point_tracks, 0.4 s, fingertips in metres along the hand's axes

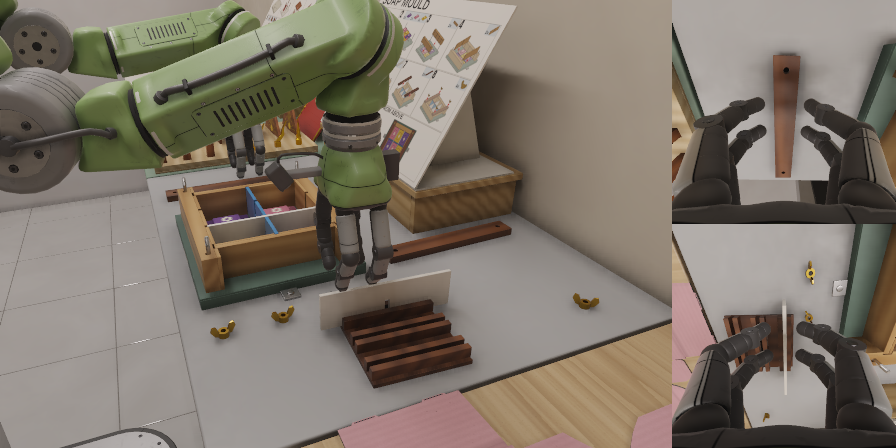R 17 49 604, 0 89 46, -32 -43 84, 28, tips 18 -22 147, 18 22 147, -18 21 146, -18 -22 147. L -177 -117 1029, 1 89 45, 37 42 -83, 43, tips 19 29 146, 18 -29 147, -18 -29 147, -18 29 147. Base. Camera 407, -1 -89 -45
0: (350.4, 168.2, 0.549)
1: (356.8, 275.7, 0.584)
2: (342.5, 254.9, 0.625)
3 thumb: (0.018, -0.022, 0.147)
4 index: (0.018, 0.022, 0.147)
5 middle: (-0.018, 0.021, 0.146)
6 ring: (-0.018, -0.022, 0.147)
10: (239.7, 103.1, 0.974)
11: (248.9, 168.9, 1.003)
12: (241.8, 158.6, 1.055)
13 thumb: (0.019, 0.029, 0.146)
14 index: (0.018, -0.029, 0.147)
15 middle: (-0.018, -0.029, 0.147)
16 ring: (-0.018, 0.029, 0.147)
base: (0.000, 0.000, 0.000)

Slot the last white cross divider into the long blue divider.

0: (347.9, 194.0, 0.564)
1: (352.5, 294.9, 0.603)
2: (342.6, 279.3, 0.633)
3 thumb: (0.018, -0.015, 0.146)
4 index: (0.018, 0.015, 0.146)
5 middle: (-0.018, 0.014, 0.145)
6 ring: (-0.018, -0.014, 0.146)
